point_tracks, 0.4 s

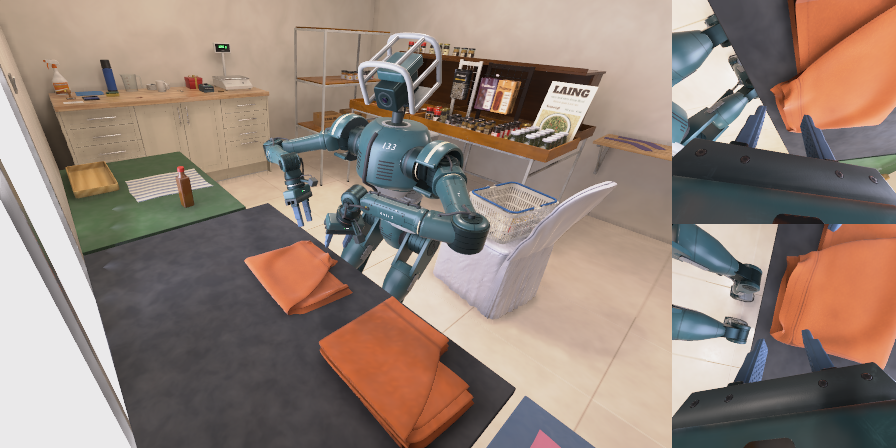R -111 -12 1161, 22 94 25, -41 32 -86, 49. L 1 61 1048, -25 64 73, -95 -3 -30, 49. Base. Camera 1487, 5 -86 -51
0: (295.5, 186.8, 1.132)
1: (308.6, 216.6, 1.191)
2: (299.1, 222.6, 1.132)
10: (345.3, 218.0, 0.960)
11: (324.8, 242.0, 1.037)
12: (345.4, 242.3, 1.058)
base: (0.000, 0.000, 0.000)

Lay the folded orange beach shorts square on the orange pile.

0: (286.7, 187.5, 1.087)
1: (301.2, 217.3, 1.152)
2: (288.3, 224.9, 1.097)
10: (333.0, 218.2, 0.923)
11: (314.8, 246.6, 0.995)
12: (336.8, 243.5, 1.021)
